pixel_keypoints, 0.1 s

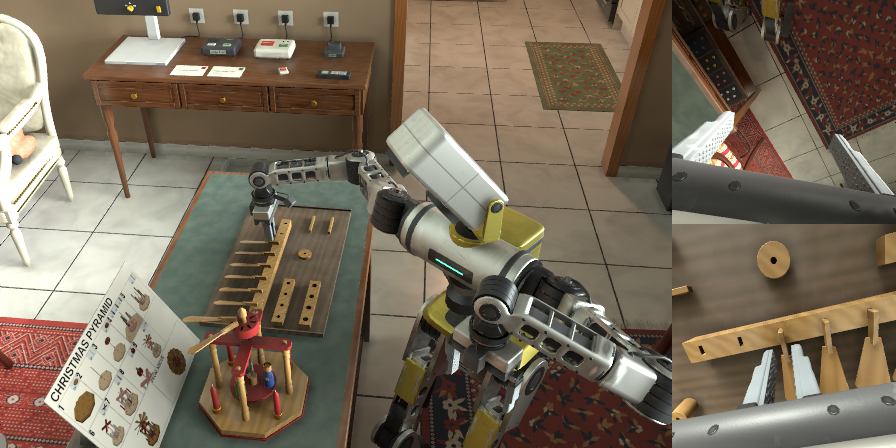R -197 31 2004, 8 81 59, -15 59 -79, 19. L 257 287 1188, 2 80 60, 69 43 -59, 110. Base. Camera 2097, -2 -80 -60

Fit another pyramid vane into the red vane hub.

R429471504 L650668500 B500500500
